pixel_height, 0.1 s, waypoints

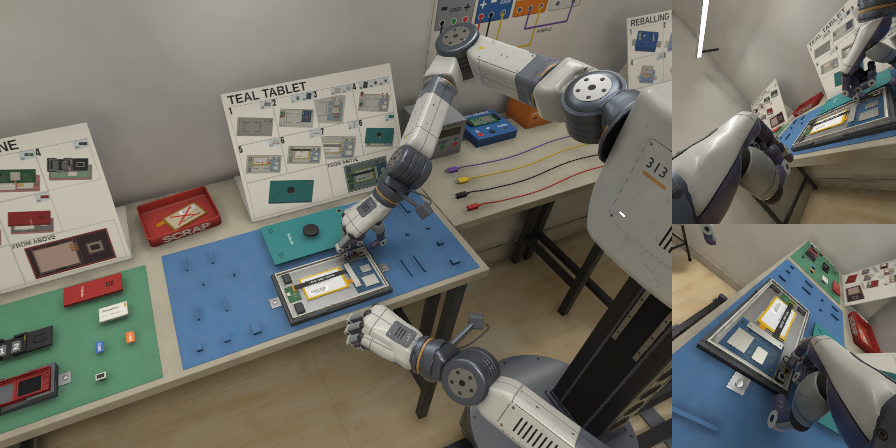R 55 763 703, 0 100 0, -92 0 -38, 24, tips 16 19 106, 17 74 108, 6 43 74, -10 40 66, -21 39 60. L 38 718 470, -53 76 37, 63 64 -44, 0, tips 21 -44 80, 18 -48 124, 6 -43 74, -10 -41 66, -22 -39 60. Base. Camera 772, 0 69 72, 100 0 0

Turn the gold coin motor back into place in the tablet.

R362253008500500500501t501500501i500500500m500500500r500500500l500501499 L357330053t500500499i500501500m500500500r500500500l500500500 B500500500
